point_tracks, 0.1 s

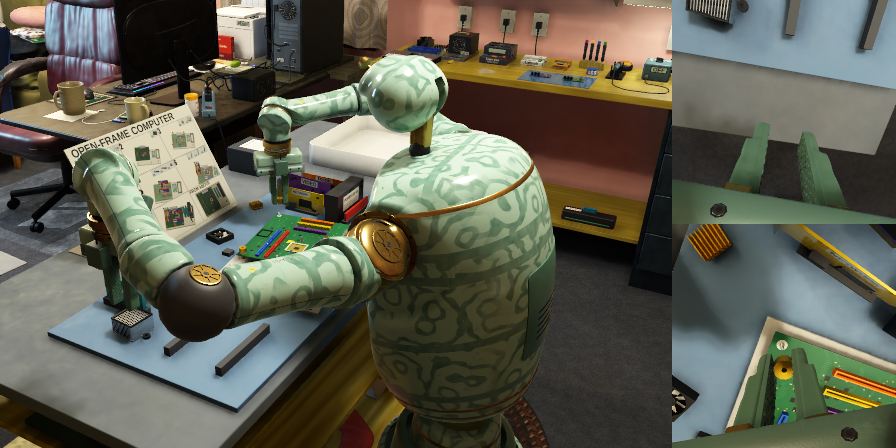R -140 -63 1707, 0 90 43, 96 -12 25, 15. L -336 119 1098, -1 90 44, 85 24 -47, 26. Base. Camera 1595, 2 -90 -44
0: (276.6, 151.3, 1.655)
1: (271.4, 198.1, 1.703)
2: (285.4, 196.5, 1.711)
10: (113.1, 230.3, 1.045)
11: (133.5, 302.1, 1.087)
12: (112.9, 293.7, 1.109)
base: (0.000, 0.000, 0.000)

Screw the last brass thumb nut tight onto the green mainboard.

0: (277.3, 157.9, 1.661)
1: (274.7, 204.0, 1.710)
2: (282.6, 203.2, 1.715)
10: (113.2, 230.3, 1.045)
11: (133.5, 302.1, 1.087)
12: (112.9, 293.7, 1.108)
